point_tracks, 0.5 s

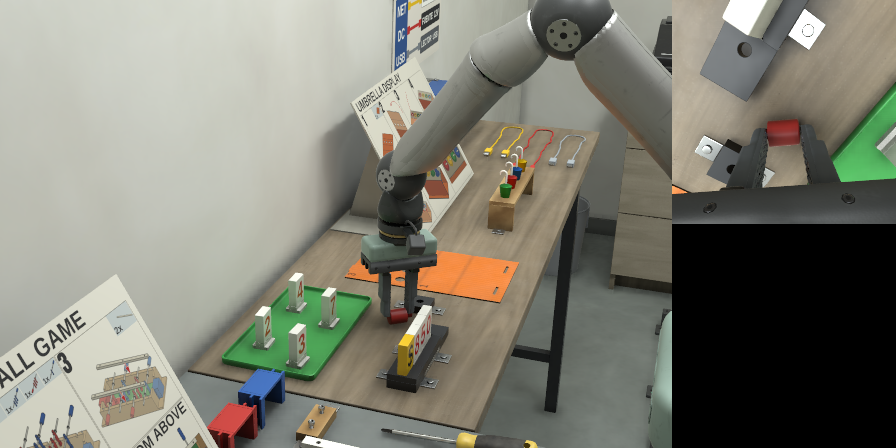R 98 132 1520, 0 93 38, -95 11 -28, 30. Base. Camera 732, 0 -92 -38
0: (398.4, 236.2, 1.475)
1: (410.8, 303.1, 1.527)
2: (381.8, 307.3, 1.513)
base: (0.000, 0.000, 0.000)

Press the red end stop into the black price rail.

0: (399.7, 227.1, 1.465)
1: (415.8, 293.7, 1.520)
2: (378.2, 297.7, 1.507)
